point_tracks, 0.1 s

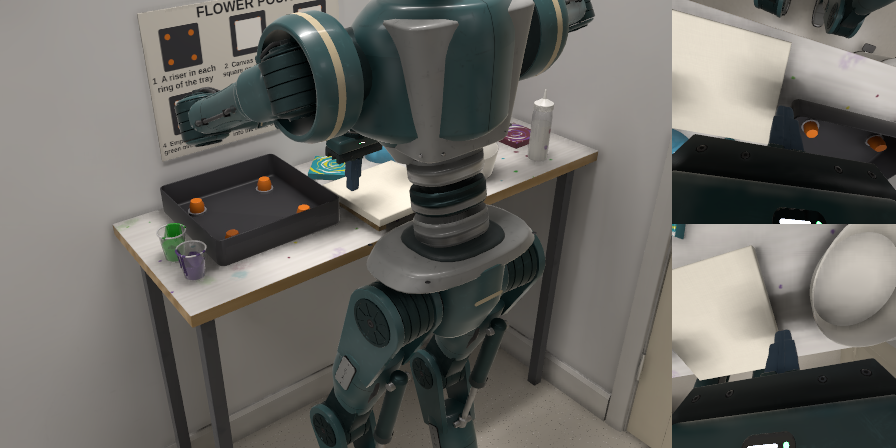R 209 -161 1575, 4 86 51, 81 -33 49, 0. L 35 -84 1454, -3 82 57, -80 32 -50, 0. Base. Camera 758, -3 -86 -51
0: (429.7, 101.0, 1.514)
1: (424.7, 152.8, 1.570)
2: (431.3, 150.3, 1.580)
10: (354.0, 130.7, 1.385)
11: (347.8, 183.9, 1.449)
12: (355.4, 181.1, 1.459)
base: (0.000, 0.000, 0.000)

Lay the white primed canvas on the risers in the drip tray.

0: (429.6, 105.1, 1.517)
1: (424.6, 156.7, 1.574)
2: (431.2, 154.2, 1.584)
10: (353.7, 135.5, 1.390)
11: (347.5, 188.4, 1.453)
12: (355.2, 185.5, 1.463)
